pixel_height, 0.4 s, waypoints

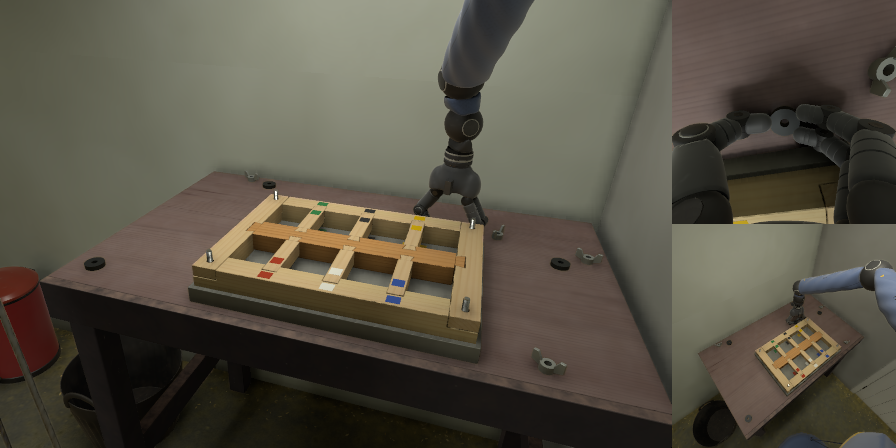R 267 497 940, 0 100 0, 85 0 -52, 27, tips 0 -26 158, 15 23 160, -15 22 160. Base. Camera 499, 1 45 89, 100 -3 0

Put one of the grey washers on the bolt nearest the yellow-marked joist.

R450213063500501500485t500504499i500495498m500497498 B500500500
